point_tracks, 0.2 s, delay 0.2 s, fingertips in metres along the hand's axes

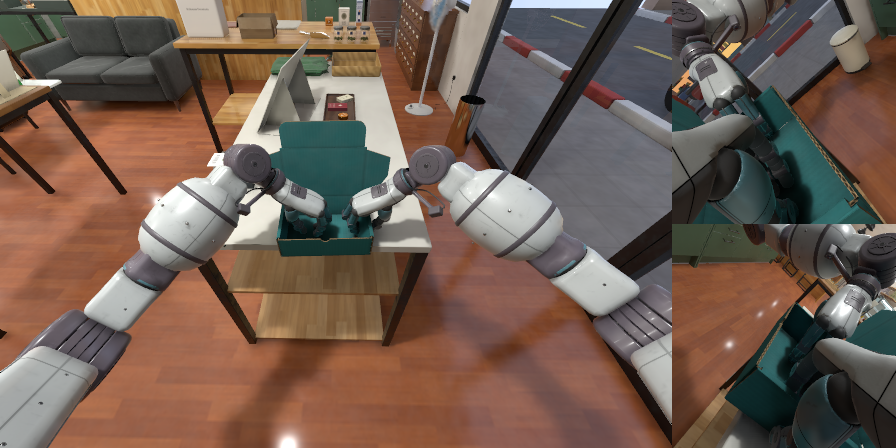R 80 8 737, -6 54 84, -100 -2 -7, 21, tips 22 38 152, 30 80 154, 6 80 154. L -73 14 737, 1 57 82, -100 -1 2, 15, tips 21 -40 154, 30 -77 155, 6 -75 155. Base. Head 0 47. Camera 1373, 0 -68 -73
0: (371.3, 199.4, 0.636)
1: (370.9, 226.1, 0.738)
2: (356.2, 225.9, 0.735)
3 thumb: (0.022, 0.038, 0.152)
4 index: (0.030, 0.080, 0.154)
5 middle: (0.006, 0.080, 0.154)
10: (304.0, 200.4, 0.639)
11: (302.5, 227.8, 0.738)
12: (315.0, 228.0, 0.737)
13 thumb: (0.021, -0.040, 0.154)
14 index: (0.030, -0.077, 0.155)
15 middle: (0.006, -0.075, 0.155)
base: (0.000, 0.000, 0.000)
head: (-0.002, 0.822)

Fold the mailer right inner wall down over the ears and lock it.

0: (379.0, 199.2, 0.640)
1: (368.5, 225.9, 0.740)
2: (361.6, 225.3, 0.737)
3 thumb: (0.024, 0.060, 0.145)
4 index: (0.029, 0.064, 0.149)
5 middle: (0.006, 0.072, 0.151)
10: (305.8, 204.3, 0.649)
11: (301.9, 230.9, 0.748)
12: (317.3, 231.2, 0.747)
13 thumb: (0.021, -0.041, 0.154)
14 index: (0.031, -0.092, 0.158)
15 middle: (0.006, -0.075, 0.154)
head: (-0.004, 0.821)
